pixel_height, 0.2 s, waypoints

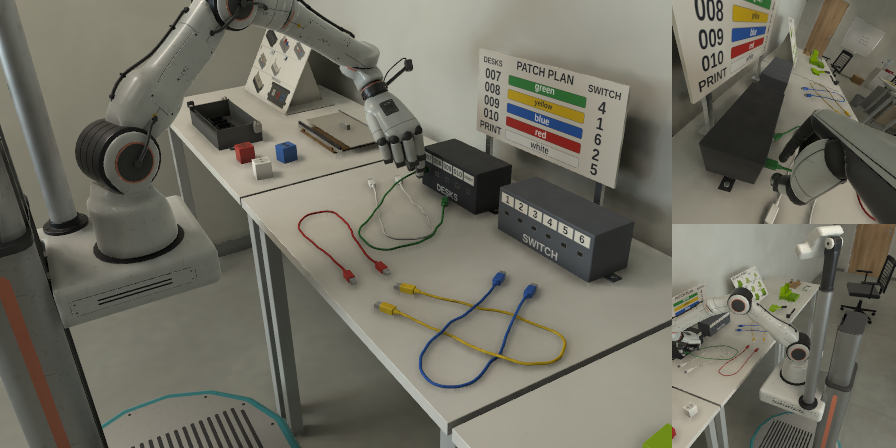R 151 601 1410, 22 97 7, 31 0 -95, 10, tips 21 45 176, 22 89 178, 9 62 105, -14 57 94, -30 55 85. Base. Camera 663, -3 47 88, 100 7 0

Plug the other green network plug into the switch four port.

R411162075500499499504t500497500i500502500m500501500r500500500l500500500 B500500500
